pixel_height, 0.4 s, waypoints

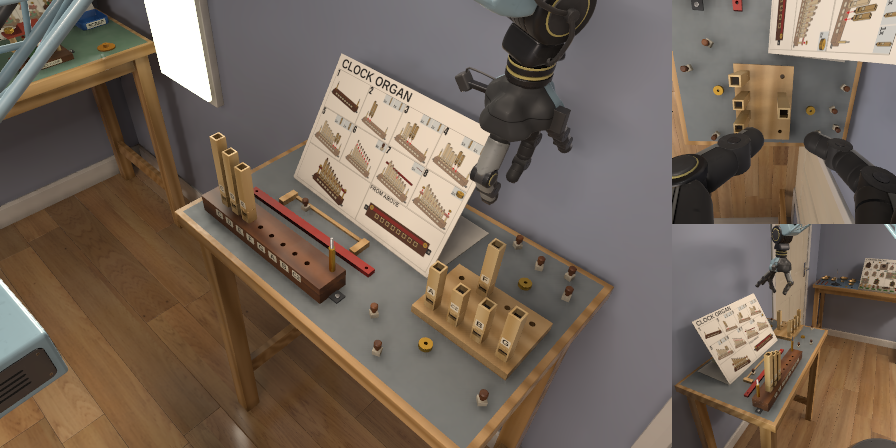R 253 518 655, 3 100 4, 71 -5 70, 39, tips 0 -32 176, 30 125 157, 0 30 178, -30 124 157. Camera 796, 0 68 73, 100 0 0

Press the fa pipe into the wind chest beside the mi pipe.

R500230177500500499501t500500499i500500500m500499500r500500501
